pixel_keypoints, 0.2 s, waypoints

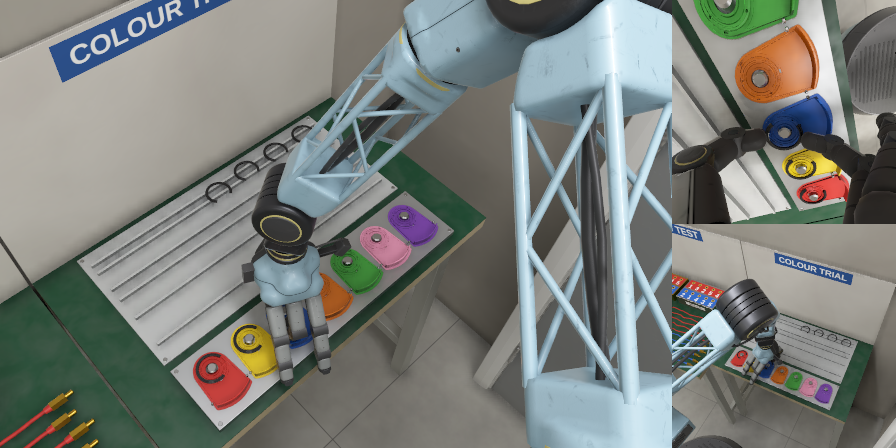R -87 139 1043, -9 59 80, 34 77 -54, 41, tips 0 -33 158, 30 118 162, 0 31 160, -30 118 162. Camera 951, 6 -58 -81

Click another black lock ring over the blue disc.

R449570507441606505452649508t500501500i500500500m500498499r500500499
